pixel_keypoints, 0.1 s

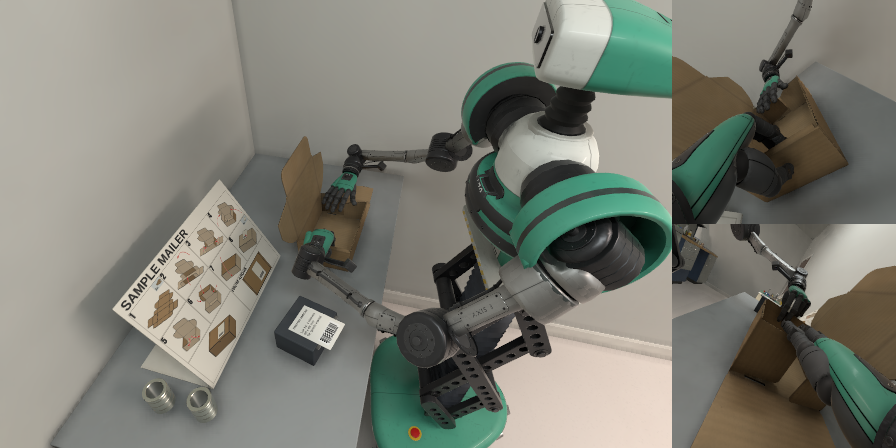R 31 -40 1285, -12 97 20, -32 15 -94, 31, tips 58 103 75, 26 143 97, 5 153 102, -18 145 97, -40 122 86. L -25 85 1091, 5 44 90, -19 89 -42, 6, tips 14 -38 122, 23 -59 124, 6 -60 125, -10 -43 55, -22 -42 50. Base. Camera 878, 2 -72 -69

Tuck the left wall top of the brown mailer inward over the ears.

R513430501510481498506484505t499501501i500500500m500500500r500500500l499500500 L488509511490546503491538502t507468483i497520490m499522486r500500500l500500500 B500500500
